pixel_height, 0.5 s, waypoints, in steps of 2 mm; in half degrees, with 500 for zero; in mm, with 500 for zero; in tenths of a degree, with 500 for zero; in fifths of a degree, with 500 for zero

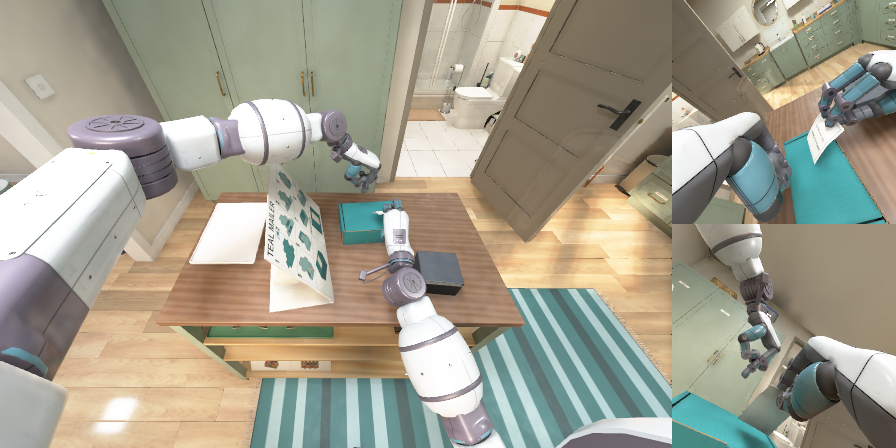R 165 537 541, 7 45 89, 4 -89 45, 0, tips 22 52 152, 30 68 154, 6 70 154. L 94 526 659, 0 100 0, -97 0 -24, 0, tips 30 -54 100, 26 -59 153, 8 -54 93. Base. Head 0 47. Camera 1546, 0 73 68, 100 0 0

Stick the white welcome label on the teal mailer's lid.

R377205503501496500501t501507497i500495498m500497499 L362188509500500500500t500499500i500500500m500500500 B500500500
